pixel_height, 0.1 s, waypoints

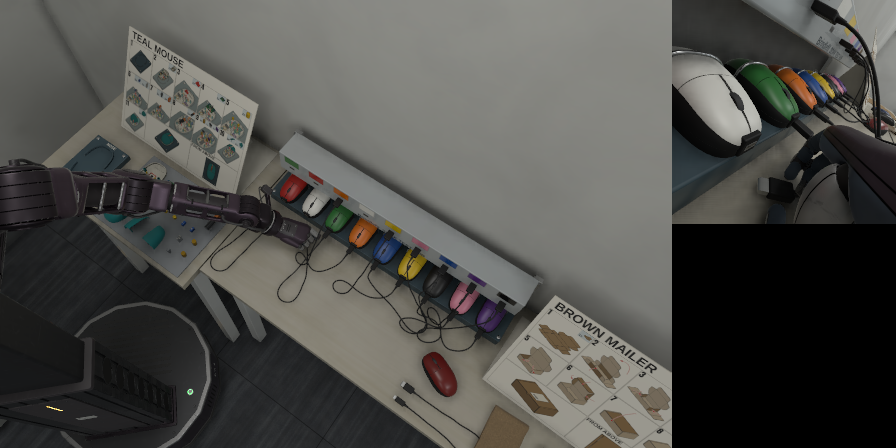R -55 1293 586, 23 96 14, 93 -18 -33, 15, tips 14 21 90, 14 59 92, 5 36 63, -8 34 56, -18 33 50. Base. Camera 1293, 2 90 43, 100 -2 0

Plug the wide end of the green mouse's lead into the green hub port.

R305236000500498501501t500499501i500500500m500500500r500500501l501499499 B500500501
